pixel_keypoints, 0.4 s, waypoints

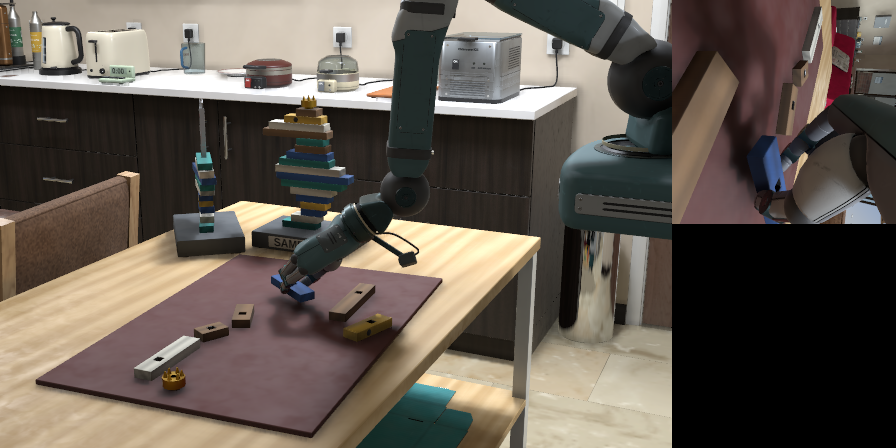R -65 98 1433, -44 55 71, -76 18 -62, 12, tips 16 27 124, 15 65 125, 7 44 69. Base. Camera 526, -1 -96 -27

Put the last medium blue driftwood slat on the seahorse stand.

R468451522448511520437514527t502521494i504480493m500500495 B500500500
